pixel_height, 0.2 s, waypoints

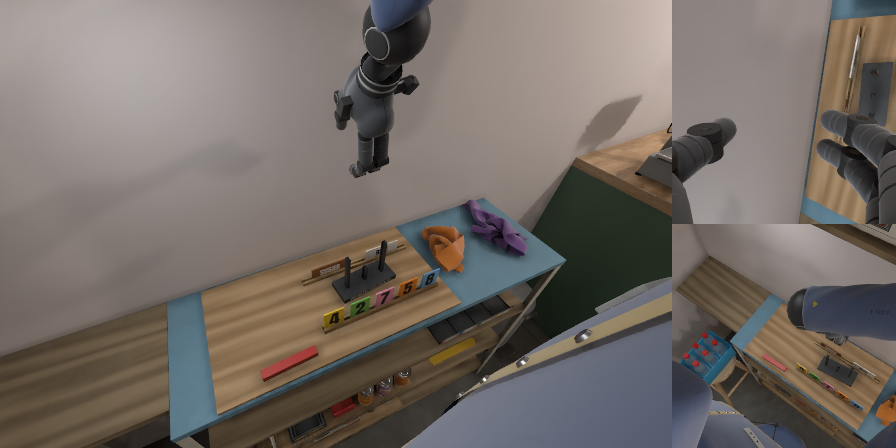R 31 287 545, -14 84 53, 38 54 -75, 77, tips 0 -56 177, 15 43 178, -15 43 178. Camera 701, -1 68 74, 100 1 0

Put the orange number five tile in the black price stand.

R352144414500500500482t500510500i500490500m500490500
